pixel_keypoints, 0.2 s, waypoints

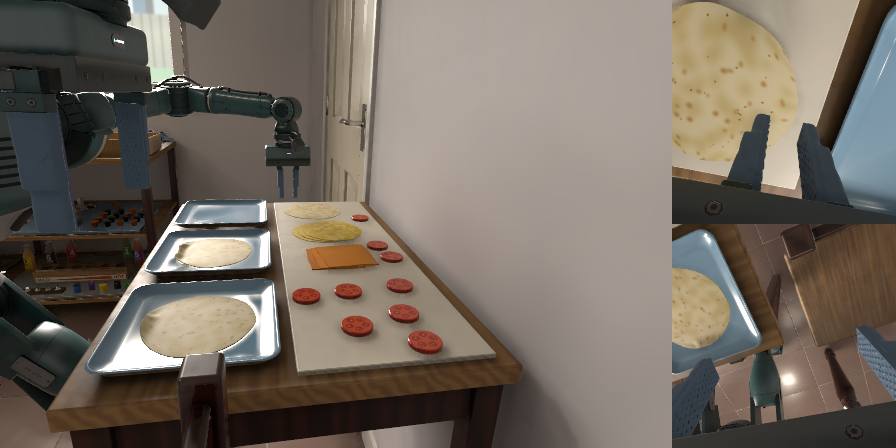R -179 -26 309, -4 95 31, 4 31 -95, 110. L -125 -82 1048, -2 95 31, -98 4 -18, 24. Base. Camera 310, 3 -95 -31

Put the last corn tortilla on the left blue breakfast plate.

L451393504
